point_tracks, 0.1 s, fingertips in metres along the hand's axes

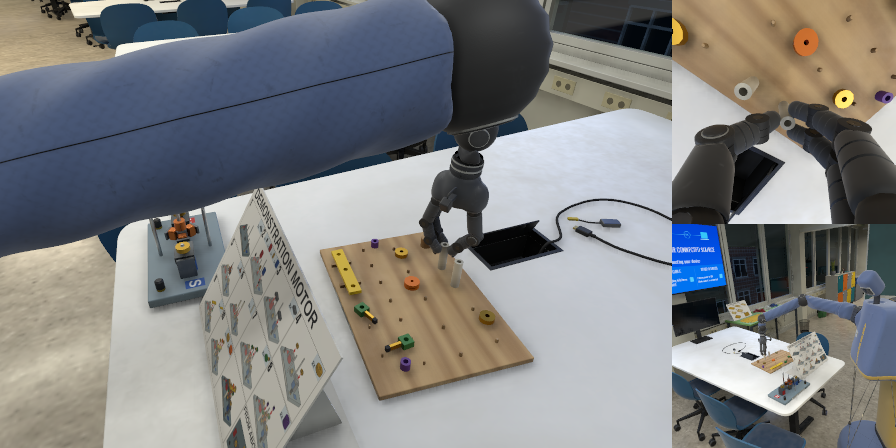R 237 44 954, -4 80 59, -79 -40 47, 7, tips 0 -15 177, 15 14 178, -15 15 178. Base. Camera 650, -1 -83 -56
0: (457.8, 196.2, 0.882)
1: (451.9, 246.1, 0.947)
2: (440.3, 240.8, 0.960)
3 thumb: (0.000, -0.015, 0.177)
4 index: (0.015, 0.014, 0.178)
5 middle: (-0.015, 0.015, 0.178)
base: (0.000, 0.000, 0.000)

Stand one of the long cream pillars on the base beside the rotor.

0: (457.8, 196.3, 0.883)
1: (451.0, 245.8, 0.949)
2: (441.2, 241.3, 0.960)
3 thumb: (0.000, -0.013, 0.177)
4 index: (0.015, 0.012, 0.178)
5 middle: (-0.015, 0.011, 0.178)
